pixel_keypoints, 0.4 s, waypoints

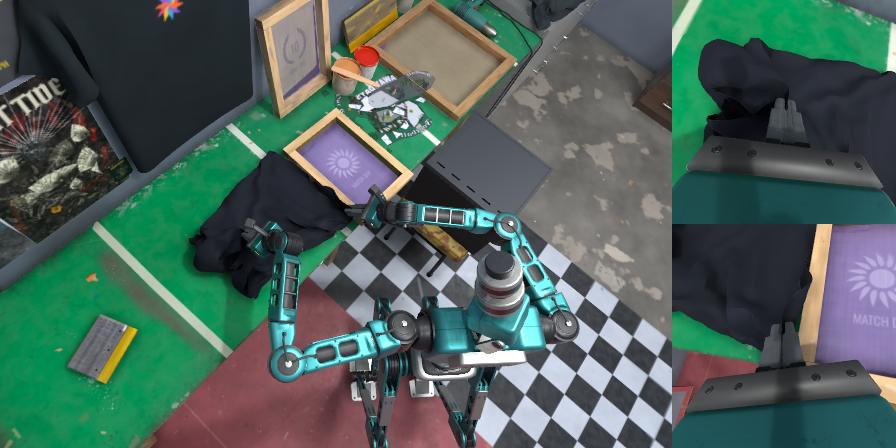R 48 -44 1404, -76 -5 65, 42 -80 42, 6. L -261 34 1279, -66 -10 75, 56 -72 40, 3. Camera 1319, 14 -40 -91

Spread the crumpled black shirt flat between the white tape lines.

R544480500513481502514476499 L443519543425508542422513545
